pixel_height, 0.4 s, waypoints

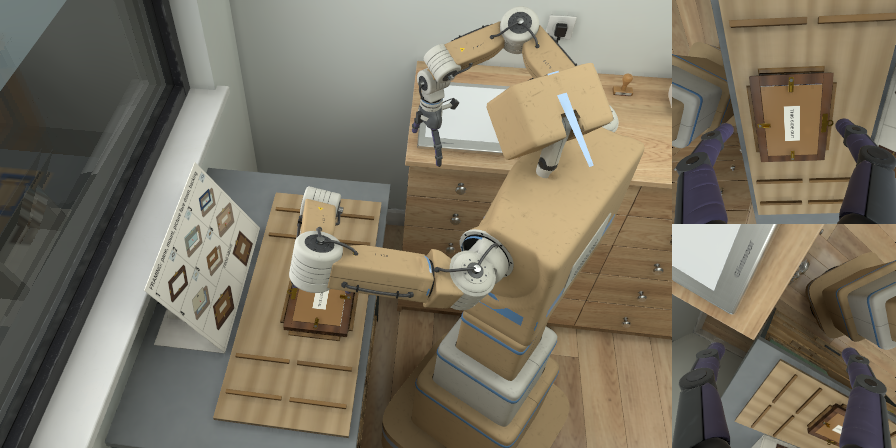R 226 1326 1386, 0 100 0, 38 0 -93, 126, tips 0 -74 146, 0 74 147. L -70 1367 931, 0 100 -1, -99 0 14, 115, tips 0 66 146, 0 -66 147. Base. Camera 1531, -2 77 64, 100 3 0

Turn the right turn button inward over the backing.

done
